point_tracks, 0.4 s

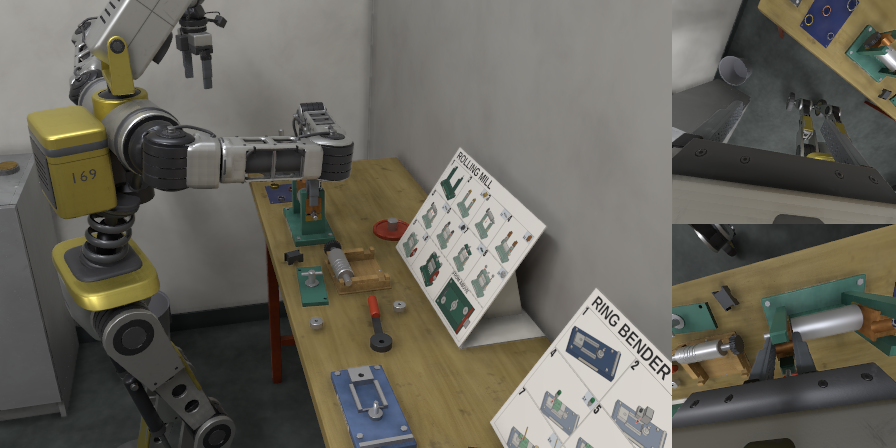R -57 -63 1632, -1 88 47, -23 -46 86, 24. L -356 -376 1730, -1 89 46, 55 39 -74, 110. Base. Camera 815, 1 -89 -46
0: (311.2, 151.1, 1.576)
1: (313.4, 201.1, 1.613)
2: (309.7, 193.5, 1.651)
10: (193.1, 30.0, 1.675)
11: (207.6, 83.4, 1.682)
12: (187.5, 71.8, 1.778)
base: (0.000, 0.000, 0.000)

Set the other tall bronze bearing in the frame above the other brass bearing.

0: (311.3, 152.8, 1.579)
1: (313.9, 203.7, 1.610)
2: (309.2, 194.1, 1.658)
10: (193.0, 30.0, 1.675)
11: (207.5, 83.4, 1.682)
12: (187.4, 71.8, 1.778)
